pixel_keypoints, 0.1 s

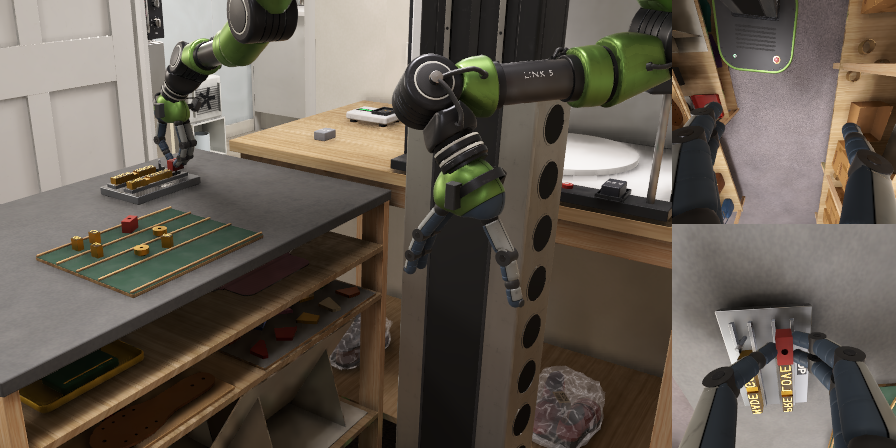R -372 -151 1706, 1 95 32, 84 17 -51, 13, tips 0 -15 145, 12 16 147, -12 15 147. L 160 67 931, -1 93 36, 73 25 -63, 126, tips 0 75 145, 12 -74 147, -12 -74 147. Base. Camera 533, 0 -93 -36

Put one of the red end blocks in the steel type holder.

R336328501336405499343406503t500514494i500489496m500488495 L632443500676604500579553500 B500500500
